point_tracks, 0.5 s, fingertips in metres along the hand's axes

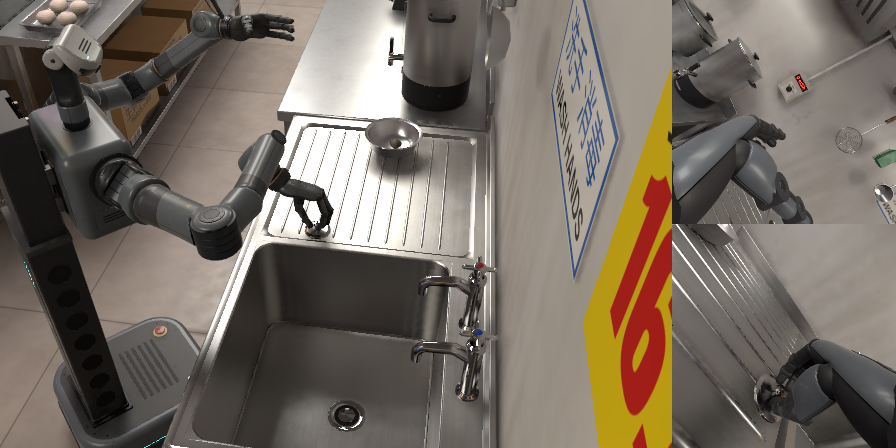R -50 -6 1782, 21 88 42, 97 -16 -16, 18, tips 16 30 124, 25 65 125, 6 63 125, -13 55 121. L -174 -516 1841, 51 42 -75, -86 27 -44, 96, tips 17 13 122, 29 -106 123, 6 -107 125, -18 -107 121. Camera 2089, 0 -75 -66
0: (304.5, 178.0, 1.733)
1: (308.0, 221.9, 1.786)
2: (322.5, 219.6, 1.779)
3 thumb: (0.016, 0.030, 0.124)
4 index: (0.025, 0.065, 0.125)
5 middle: (0.006, 0.063, 0.125)
6 ring: (-0.013, 0.055, 0.121)
10: (249.9, 18.5, 1.931)
11: (249.0, 30.8, 1.816)
12: (288.5, 24.5, 1.867)
13 thumb: (0.017, 0.013, 0.122)
14 index: (0.029, -0.106, 0.123)
15 middle: (0.006, -0.107, 0.125)
16 ring: (-0.018, -0.107, 0.121)

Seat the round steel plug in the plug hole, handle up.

0: (304.4, 178.0, 1.733)
1: (311.5, 221.4, 1.784)
2: (319.1, 220.1, 1.781)
3 thumb: (0.018, 0.042, 0.120)
4 index: (0.024, 0.057, 0.122)
5 middle: (0.006, 0.059, 0.123)
6 ring: (-0.013, 0.058, 0.121)
10: (249.9, 18.5, 1.932)
11: (249.0, 30.8, 1.816)
12: (288.5, 24.5, 1.867)
